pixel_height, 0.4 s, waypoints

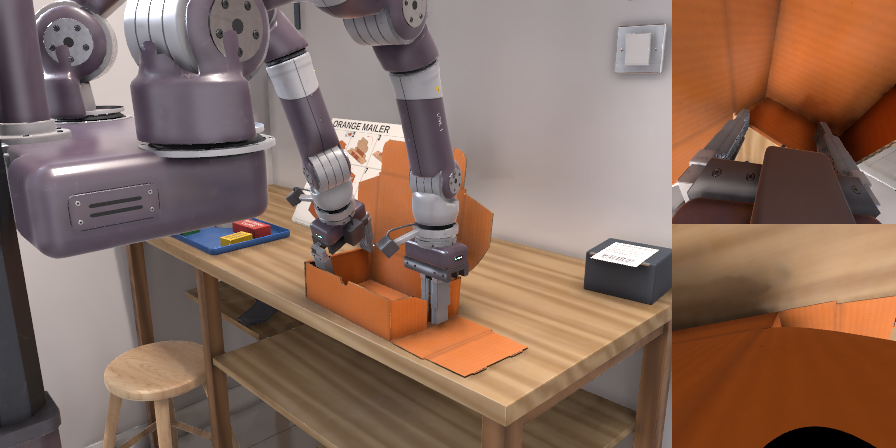R 150 407 920, 2 100 2, 59 0 -81, 7. L 11 368 1080, 14 87 46, -69 42 -59, 94. Base. Camera 428, -1 26 96, 100 3 0

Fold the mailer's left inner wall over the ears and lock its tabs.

R434317011505499494494 L344266049495502504500 B500500500
